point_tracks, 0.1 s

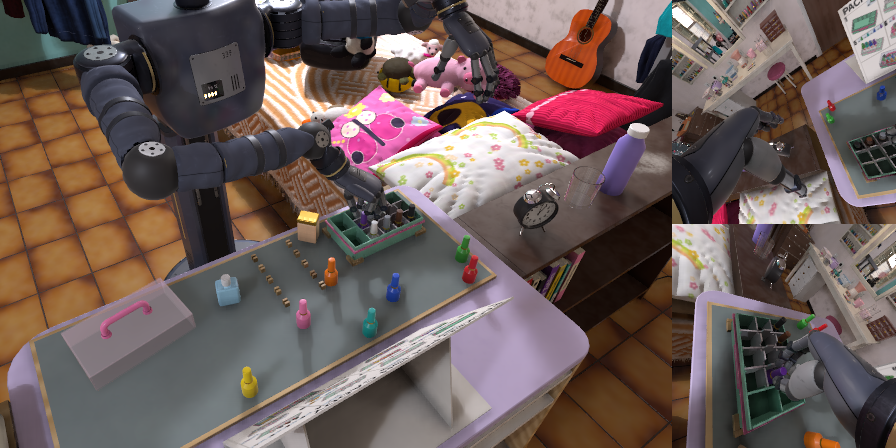R 61 -25 1124, 1 74 67, 100 5 -7, 14, tips 15 33 124, 24 61 125, 7 63 125, -10 43 56, -22 42 51. L 251 -283 1033, -3 73 68, -67 -52 53, 96, tips 15 12 123, 21 -106 124, 4 -106 125, -13 -107 122, -28 -104 102. Base. Camera 831, 3 -73 -68
0: (364.0, 168.1, 1.043)
1: (354.9, 211.5, 1.125)
2: (370.1, 212.2, 1.123)
3: (0.015, 0.033, 0.124)
4: (0.024, 0.061, 0.125)
5: (0.007, 0.063, 0.125)
6: (-0.010, 0.043, 0.056)
7: (-0.022, 0.042, 0.051)
10: (469.6, 26.6, 0.951)
11: (435.4, 74.7, 1.064)
12: (480.8, 95.8, 1.003)
13: (0.015, 0.012, 0.123)
14: (0.021, -0.106, 0.124)
15: (0.004, -0.106, 0.125)
16: (-0.013, -0.107, 0.122)
17: (-0.028, -0.104, 0.102)
base: (0.000, 0.000, 0.000)

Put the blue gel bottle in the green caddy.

0: (365.0, 161.4, 1.029)
1: (353.7, 205.7, 1.111)
2: (373.2, 206.5, 1.108)
3: (0.015, 0.028, 0.124)
4: (0.024, 0.066, 0.125)
5: (0.007, 0.067, 0.125)
6: (-0.010, 0.041, 0.060)
7: (-0.022, 0.041, 0.054)
